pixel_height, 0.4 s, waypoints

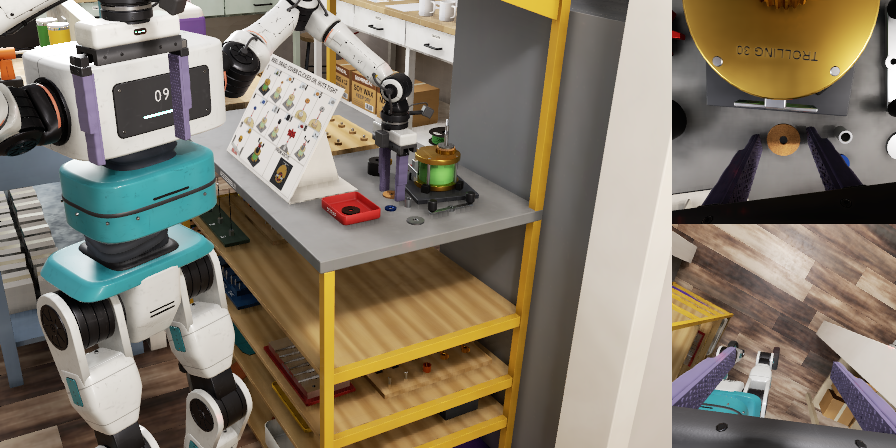R -263 337 977, 0 100 0, -67 0 -75, 128. L 142 715 1716, 0 100 0, 46 0 -89, 61. Base. Camera 727, 0 43 91, 100 -1 0

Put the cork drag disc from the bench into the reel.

R140141390 L391189014500500500471 B500500500
